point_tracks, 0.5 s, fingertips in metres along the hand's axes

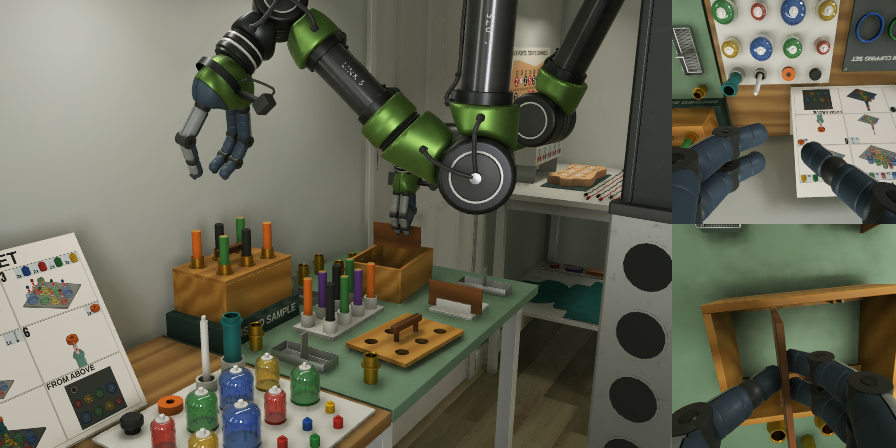R 163 11 1639, -4 98 18, -48 14 -87, 0, tips 0 -8 144, 12 7 146, -12 7 146. L -176 -81 951, -24 90 37, -64 14 -76, 24, tips 0 21 146, 12 -20 147, -12 -20 147. Base. Camera 554, 0 -97 -25
0: (406.2, 177.5, 1.618)
1: (404.7, 226.8, 1.648)
2: (401.4, 228.0, 1.631)
3 thumb: (0.000, -0.008, 0.144)
4 index: (0.012, 0.007, 0.146)
5 middle: (-0.012, 0.007, 0.146)
10: (224.1, 80.6, 0.907)
11: (195.5, 166.1, 0.934)
12: (220.5, 163.7, 0.968)
13 thumb: (0.000, 0.021, 0.146)
14 index: (0.012, -0.020, 0.147)
15 middle: (-0.012, -0.020, 0.147)
base: (0.000, 0.000, 0.000)

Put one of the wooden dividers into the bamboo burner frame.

0: (406.3, 183.1, 1.622)
1: (404.4, 232.4, 1.651)
2: (401.1, 233.5, 1.634)
3 thumb: (0.000, 0.017, 0.129)
4 index: (0.012, -0.016, 0.134)
5 middle: (-0.012, -0.017, 0.132)
10: (223.9, 80.6, 0.907)
11: (195.3, 166.2, 0.934)
12: (220.3, 163.8, 0.968)
14 index: (0.012, -0.021, 0.147)
15 middle: (-0.012, -0.021, 0.147)
